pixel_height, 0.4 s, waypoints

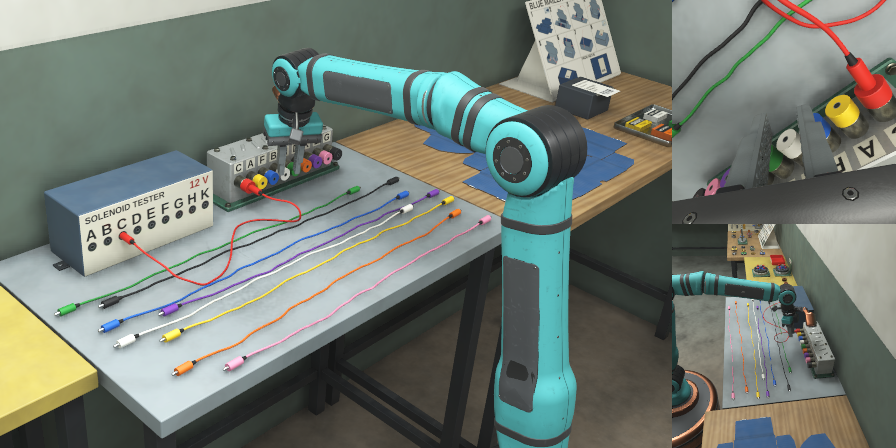R -49 763 1594, -6 98 16, -95 -1 -31, 23. Camera 865, 3 49 87, 100 -6 0

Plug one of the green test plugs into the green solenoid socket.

R320162094500554500500
